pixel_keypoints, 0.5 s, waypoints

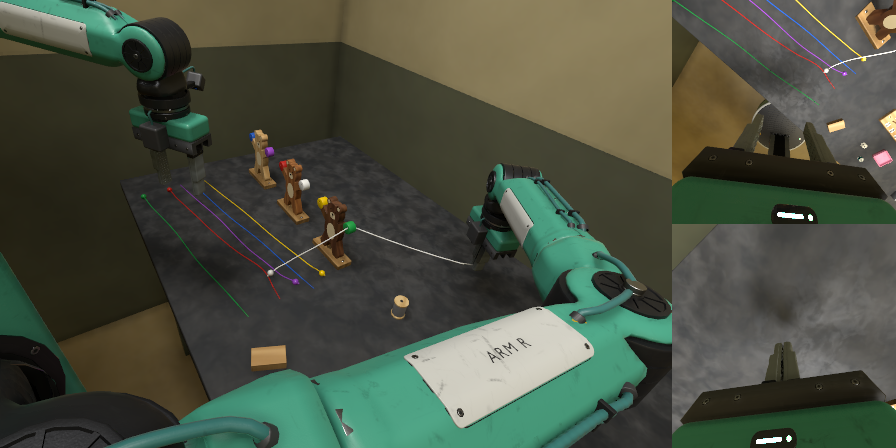R 307 86 790, -6 75 66, 21 65 -73, 1. L -263 -72 619, -9 79 61, 93 29 -24, 60. Camera 596, 10 -79 -61

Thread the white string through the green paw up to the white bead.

R715551438689606443691615448 L333333500
